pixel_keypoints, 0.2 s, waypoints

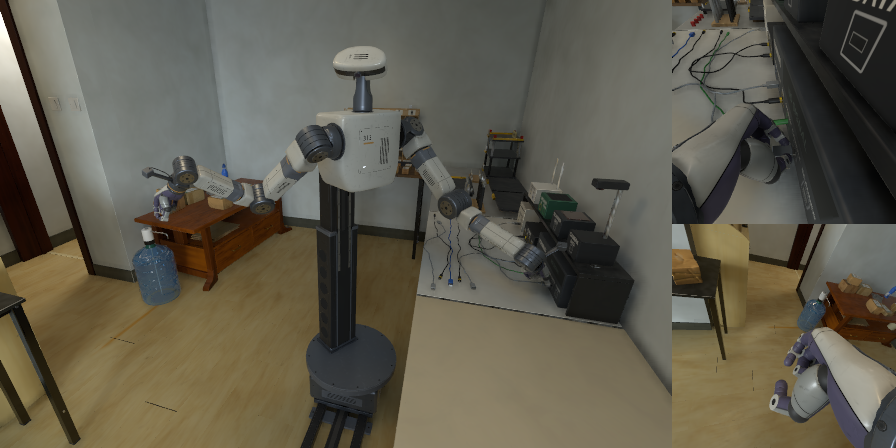R -604 -12 1154, -23 96 15, -69 -28 67, 11, tips 17 28 106, 17 66 108, 7 43 74, -10 40 66, -21 39 59. L 776 214 1232, 59 78 21, -16 37 -91, 0, tips 11 -38 122, 15 -63 125, 7 -45 62, -10 -43 56, -22 -42 51. Base. Camera 719, -1 -92 -39

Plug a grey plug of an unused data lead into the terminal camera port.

R330442499327495496323491502t500500500i500500500m500500500r500500500l500500500 L696550498712588501711586494t515458472i514550464m500500500r500500500l500500500 B500500500
